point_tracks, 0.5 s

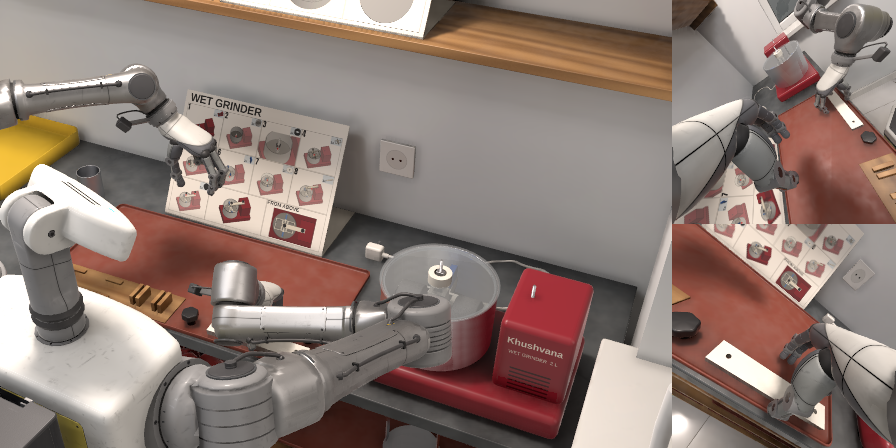R -152 209 1686, -1 81 59, 39 -54 75, 69, tips 12 8 134, 26 93 135, 7 93 135, -11 43 72. L -286 -82 1733, 0 81 59, -97 -15 20, 54, tips 13 -16 134, 26 -85 136, 7 -86 136, -11 -44 71. Base. Camera 1197, 1 -81 -59
0: (255.7, 281.8, 1.615)
1: (248.3, 342.6, 1.652)
2: (268.7, 314.3, 1.719)
3: (0.012, 0.008, 0.134)
4: (0.026, 0.093, 0.135)
5: (0.007, 0.093, 0.135)
6: (-0.011, 0.043, 0.072)
10: (189.5, 131.9, 1.663)
11: (178.5, 180.6, 1.741)
12: (212.3, 185.6, 1.726)
13: (0.013, -0.016, 0.134)
14: (0.026, -0.085, 0.136)
15: (0.007, -0.086, 0.136)
16: (-0.011, -0.044, 0.071)
base: (0.000, 0.000, 0.000)

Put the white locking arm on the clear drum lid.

0: (256.0, 285.1, 1.620)
1: (248.5, 345.6, 1.657)
2: (268.9, 317.2, 1.724)
3: (0.012, 0.008, 0.133)
10: (189.7, 132.0, 1.663)
11: (178.6, 180.6, 1.741)
12: (212.4, 185.7, 1.726)
13: (0.013, -0.015, 0.134)
14: (0.026, -0.086, 0.136)
base: (0.000, 0.000, 0.001)
